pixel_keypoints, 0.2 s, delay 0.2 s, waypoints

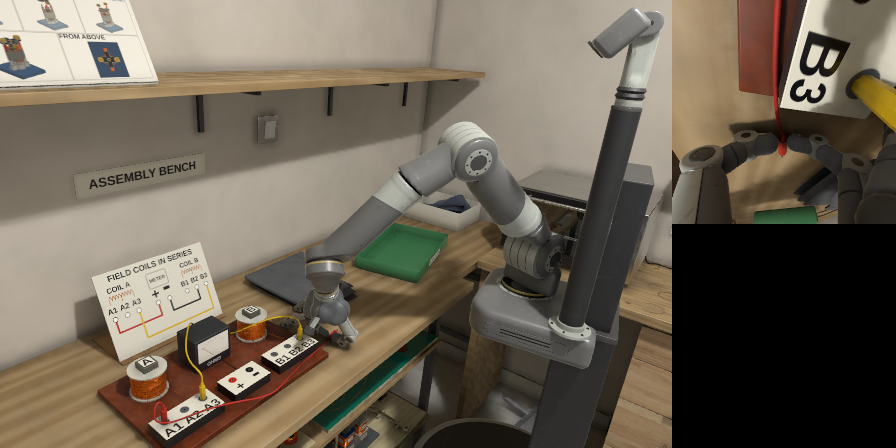R -16 299 1280, 4 76 65, -87 -30 40, 10, tips 0 -19 156, 30 125 157, 0 14 160, -30 124 157. Base. Camera 743, 5 -93 -36

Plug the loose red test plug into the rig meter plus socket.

R491626501496671503489667500t500501501i500498502m500493498r500498502 B500500500
